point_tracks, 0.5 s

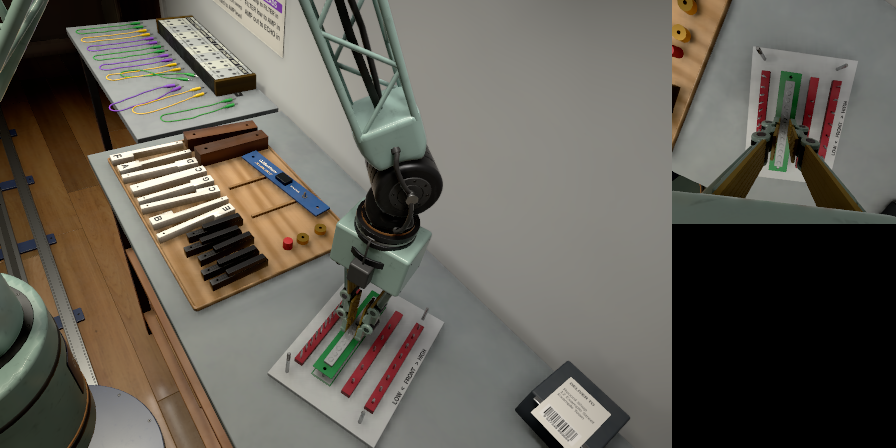R 36 176 800, -14 71 69, 83 46 -31, 16. Base. Camera 732, 13 -72 -69
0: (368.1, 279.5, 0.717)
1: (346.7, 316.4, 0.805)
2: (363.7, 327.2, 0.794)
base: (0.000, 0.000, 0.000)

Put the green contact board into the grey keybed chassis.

0: (366.1, 282.3, 0.723)
1: (346.9, 319.9, 0.810)
2: (361.0, 328.7, 0.800)
